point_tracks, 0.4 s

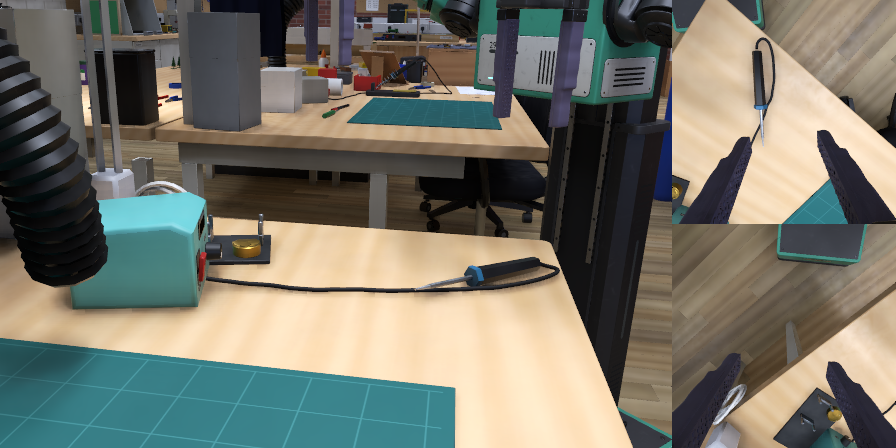R -13 -258 992, -1 95 31, 57 26 -78, 80. L 197 -116 660, -2 95 30, 57 26 -78, 61. Camera 299, 2 -95 -31
0: (327.5, -29.9, 0.955)
1: (309.2, 52.3, 1.031)
2: (345.8, 56.1, 0.953)
10: (542.2, -16.4, 0.623)
11: (562.2, 114.3, 0.628)
12: (498.2, 104.5, 0.692)

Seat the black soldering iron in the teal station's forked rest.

0: (327.8, -29.9, 0.955)
1: (309.4, 52.3, 1.031)
2: (345.9, 56.1, 0.953)
10: (532.0, 59.0, 0.686)
11: (530.1, 175.3, 0.694)
12: (494.5, 166.0, 0.736)
